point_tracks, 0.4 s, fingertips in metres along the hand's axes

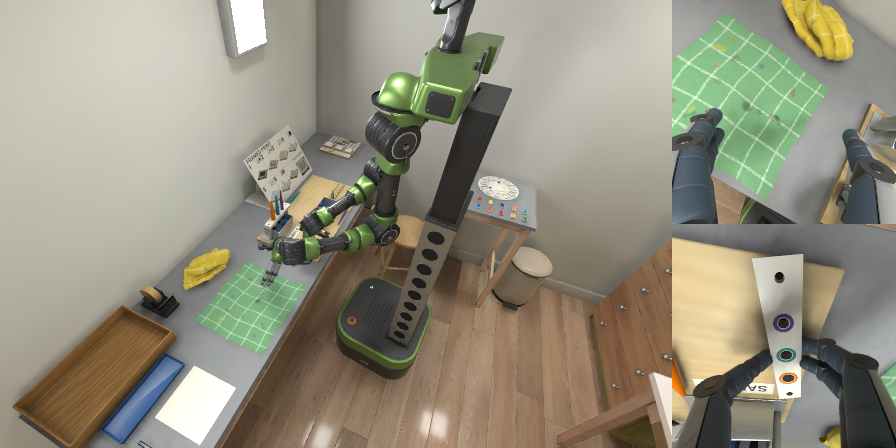R -142 104 1433, -28 66 70, -17 68 -71, 26, tips 0 -19 144, 12 24 146, -12 24 146. L -258 155 1202, -53 54 65, -5 -79 62, 126, tips 0 75 145, 12 -74 147, -12 -74 147. Base. Camera 1906, 4 -72 -69
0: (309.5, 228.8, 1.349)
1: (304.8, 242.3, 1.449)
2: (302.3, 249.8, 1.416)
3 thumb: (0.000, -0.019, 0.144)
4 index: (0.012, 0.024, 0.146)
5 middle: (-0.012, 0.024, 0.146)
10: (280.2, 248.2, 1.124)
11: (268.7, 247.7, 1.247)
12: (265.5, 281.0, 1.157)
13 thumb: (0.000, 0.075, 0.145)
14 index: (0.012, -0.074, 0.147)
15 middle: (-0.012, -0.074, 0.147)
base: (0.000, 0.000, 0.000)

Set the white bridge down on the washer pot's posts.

0: (309.7, 224.6, 1.336)
1: (304.5, 239.9, 1.430)
2: (303.0, 244.8, 1.408)
3 thumb: (0.000, 0.011, 0.128)
4 index: (0.012, -0.003, 0.135)
5 middle: (-0.012, -0.004, 0.135)
10: (280.2, 248.1, 1.124)
11: (268.7, 247.6, 1.247)
12: (265.5, 280.9, 1.157)
